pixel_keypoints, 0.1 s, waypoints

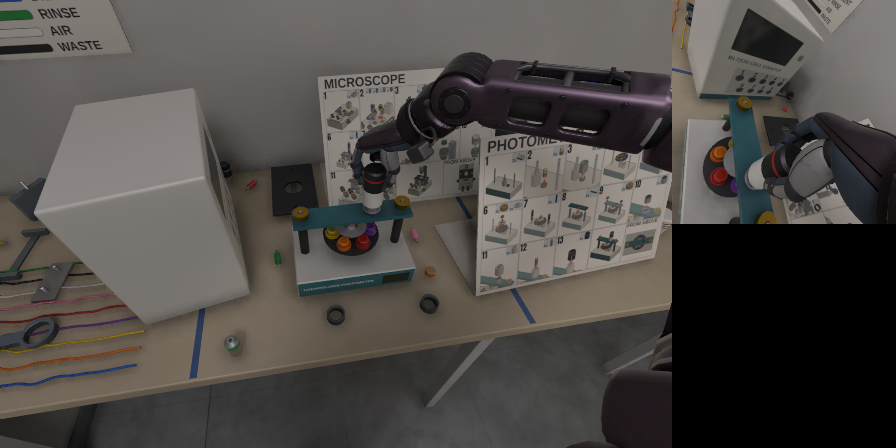R 62 -72 531, 0 67 74, -81 -44 40, 29, tips 12 17 104, 20 58 105, 5 58 105, -9 36 47, -18 35 43. Base. Head -12 48. Camera 565, 0 -67 -74

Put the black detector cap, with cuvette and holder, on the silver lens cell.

R543338505545442509528430498t500518495i499492498m500490497r501499500l501499501 B500500500
